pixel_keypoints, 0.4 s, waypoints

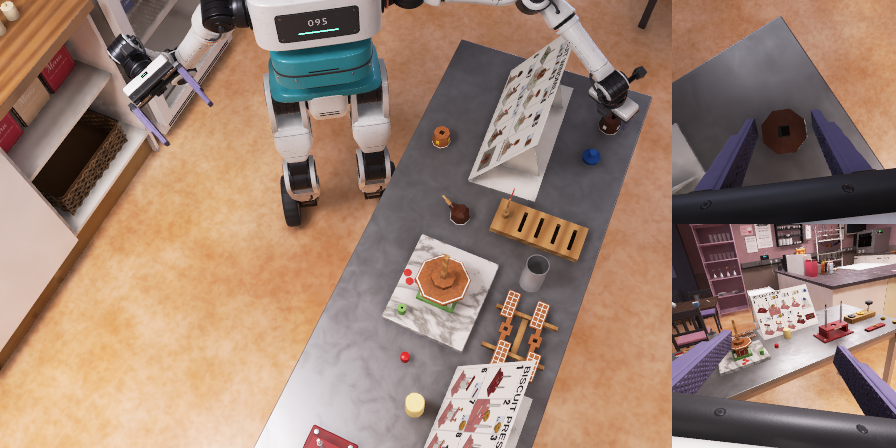R -356 -245 1664, 65 72 -25, -74 67 1, 128. L 794 -305 2001, 37 17 91, 65 66 -39, 68. Base. Camera 1725, -7 -46 -88

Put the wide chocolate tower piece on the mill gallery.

R321295500 L774319500785352501764327499 B500500500
